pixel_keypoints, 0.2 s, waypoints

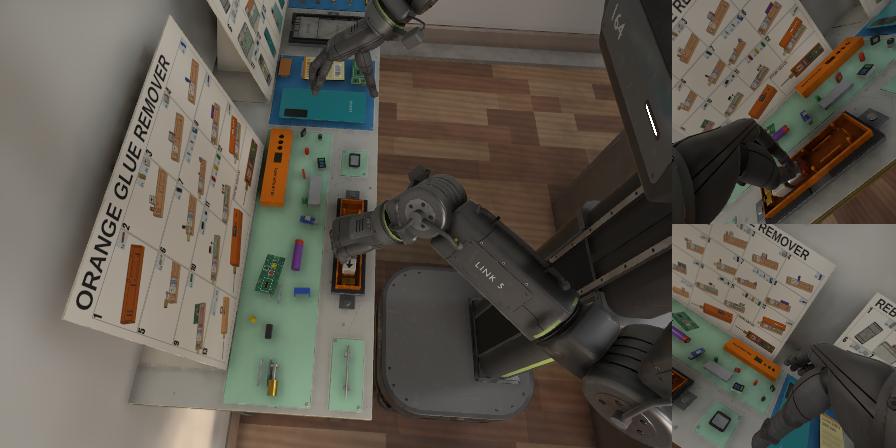R 14 -225 721, -4 63 78, -100 -7 1, 81, tips 13 -10 103, 18 89 104, 3 90 105, -11 90 102, -24 88 86. L 23 37 709, -3 45 89, 100 7 -1, 0, tips 12 -34 104, 15 -41 105, 6 -36 58, -8 -34 52, -17 -33 46. Base. Camera 687, 2 -45 -89

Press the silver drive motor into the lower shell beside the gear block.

R511193501536302501477296500t500500500i500500500m500500500r500500500l500500500 L517485509519536508507534508t502487495i502512494m500500496r500499497l500500498 B500500500
